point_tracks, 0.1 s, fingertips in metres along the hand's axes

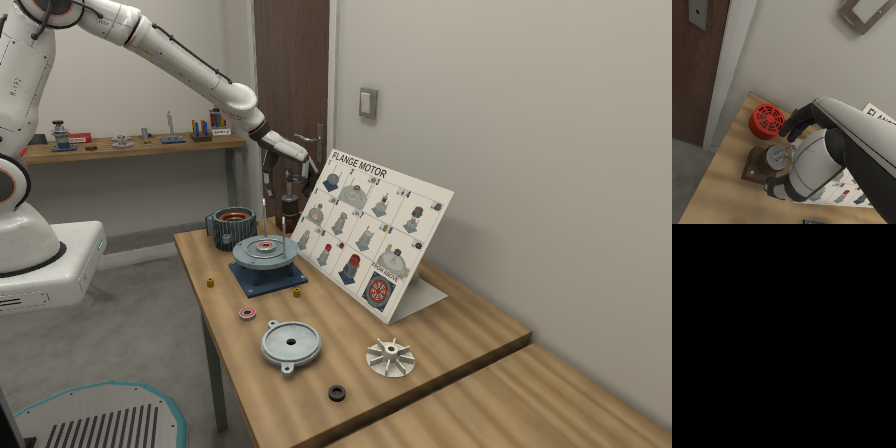R -141 -100 1163, -3 91 42, 95 -11 29, 81, tips 21 15 177, 34 118 178, 9 118 178, -14 57 93, -30 55 84. Base. Camera 512, 3 -91 -41
0: (287.3, 150.7, 1.113)
1: (271.5, 191.2, 1.148)
2: (304.6, 188.5, 1.178)
3 thumb: (0.021, 0.015, 0.177)
4 index: (0.034, 0.118, 0.178)
5 middle: (0.009, 0.118, 0.178)
6 ring: (-0.014, 0.057, 0.093)
7 little: (-0.030, 0.055, 0.084)
base: (0.000, 0.000, 0.000)

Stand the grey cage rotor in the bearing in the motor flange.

0: (287.5, 157.2, 1.121)
1: (271.9, 197.3, 1.156)
2: (304.9, 194.3, 1.186)
6 ring: (-0.014, 0.057, 0.094)
